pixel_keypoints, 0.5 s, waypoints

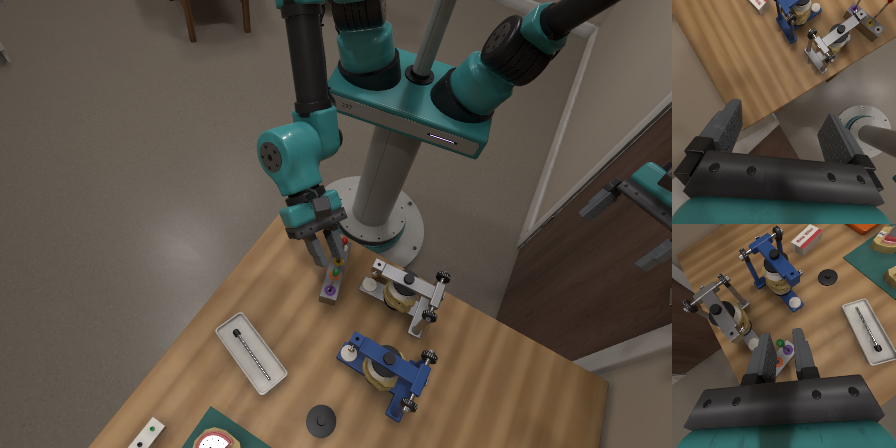R -13 54 685, 35 92 18, -84 39 -38, 23. L 419 18 592, -58 70 42, -37 -69 63, 94. Camera 760, 12 -53 -84

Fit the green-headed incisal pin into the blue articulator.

R473444506507534505486549505 L852427500
